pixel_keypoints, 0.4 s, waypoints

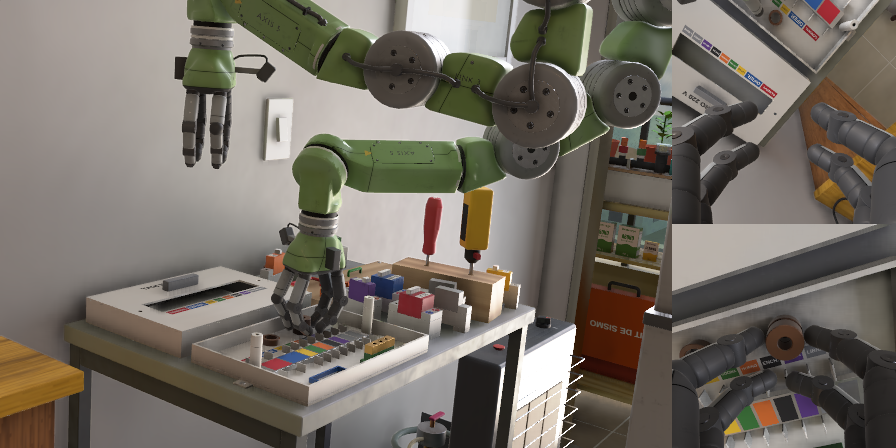R -43 156 1410, -10 97 23, 78 -7 62, 29, tips 19 -22 145, 18 23 146, -18 9 141, -18 -14 144. L -184 -98 1288, -8 97 21, 0 21 -98, 39, tips 18 27 146, 18 -28 147, -18 -28 147, -18 28 147. Base. Camera 1313, 8 -98 -21

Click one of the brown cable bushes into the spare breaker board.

R479539500458652499485645501t500498501i500502500m500520507r500486503 L375268500368400502373391498t500499499i500500499m500500499r500500499 B500500500
